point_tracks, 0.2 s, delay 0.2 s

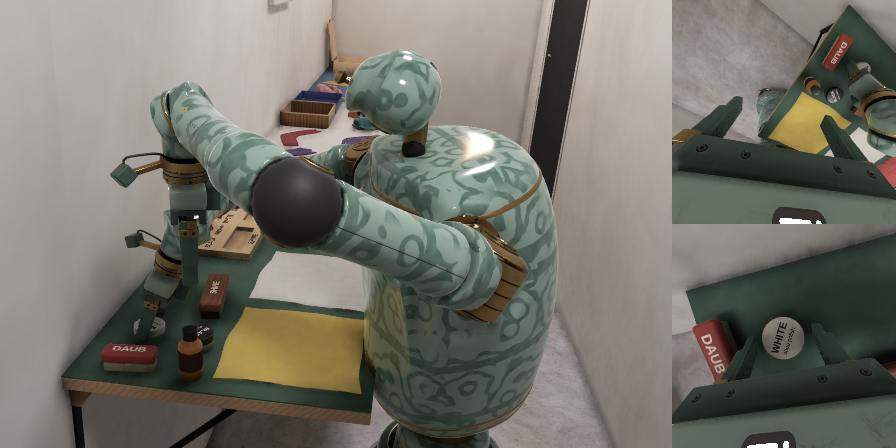R -339 180 1242, -39 85 36, 10 -35 93, 75. L -212 49 977, -6 93 36, -23 -37 90, 110. Base. Camera 674, 6 -93 -36
0: (170.1, 267.5, 1.199)
1: (140.3, 334.3, 1.198)
2: (158.9, 309.4, 1.286)
10: (185.6, 177.5, 0.933)
11: (186.1, 239.5, 1.035)
12: (189.5, 276.8, 0.918)
base: (0.000, 0.000, 0.000)

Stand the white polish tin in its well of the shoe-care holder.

0: (170.5, 267.2, 1.199)
1: (141.8, 332.5, 1.203)
2: (158.4, 310.3, 1.282)
